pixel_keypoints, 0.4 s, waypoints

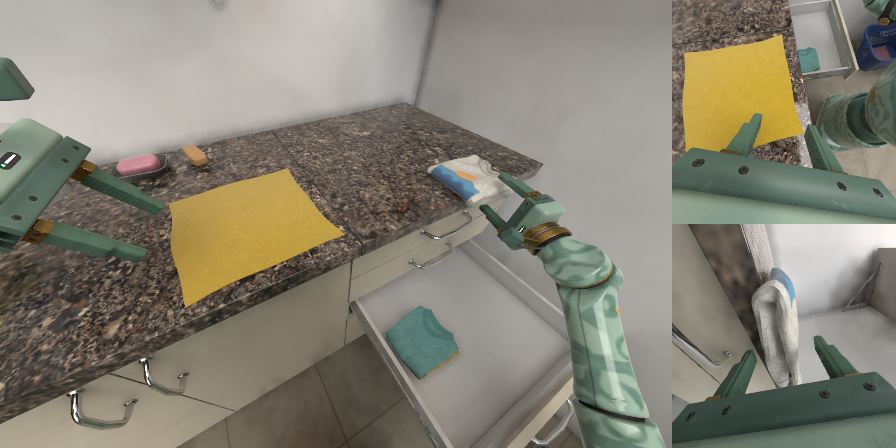R 370 -68 519, -21 -70 68, 0 -69 -72, 80. L -238 4 273, 51 43 74, 16 80 -58, 60. Base. Head 0 46. Camera 743, 0 -70 -72

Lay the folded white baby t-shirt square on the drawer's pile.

R694506513 L142411499 B500500500 E500500
